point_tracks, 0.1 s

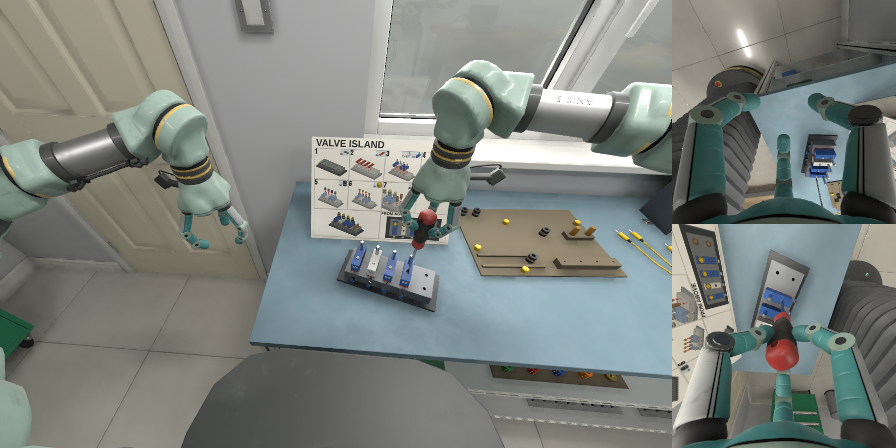R 179 1 520, 0 69 72, -49 63 -60, 25, tips 0 -21 145, 17 9 145, -19 10 146. L -241 20 556, -1 70 72, -19 -71 68, 62, tips 0 39 147, 34 -19 146, -34 -20 146. Base. Head 5 46. Camera 1393, 0 -69 -72
0: (442.9, 173.4, 0.433)
1: (428.3, 216.5, 0.533)
2: (421.8, 230.8, 0.506)
3: (0.000, -0.021, 0.145)
4: (0.017, 0.009, 0.145)
5: (-0.019, 0.010, 0.146)
10: (201.0, 187.6, 0.469)
11: (223.4, 219.0, 0.584)
12: (219.2, 247.2, 0.528)
13: (0.000, 0.039, 0.147)
14: (0.034, -0.019, 0.146)
15: (-0.034, -0.020, 0.146)
base: (0.000, 0.000, 0.000)
head: (0.082, 0.798)

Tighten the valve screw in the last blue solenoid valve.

0: (441.4, 173.7, 0.435)
1: (430.1, 221.5, 0.525)
2: (418.0, 226.1, 0.517)
3: (-0.002, -0.001, 0.135)
4: (0.005, 0.001, 0.139)
5: (0.003, -0.010, 0.129)
10: (201.1, 187.5, 0.469)
11: (223.5, 218.9, 0.584)
12: (219.2, 247.3, 0.527)
